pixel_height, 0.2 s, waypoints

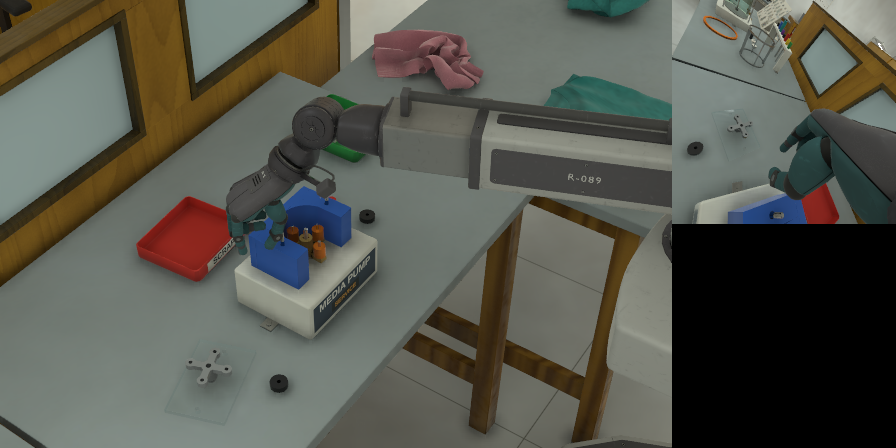R -145 1140 1206, -1 100 0, -96 -1 -28, 10, tips 15 27 122, 16 69 123, 7 36 86, -8 31 78, -18 32 70. Base. Camera 1337, -1 67 74, 100 2 0

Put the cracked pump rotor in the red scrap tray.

R276220206501511499498t500504499i500497500m500500499r500500500l501500501 B500500500
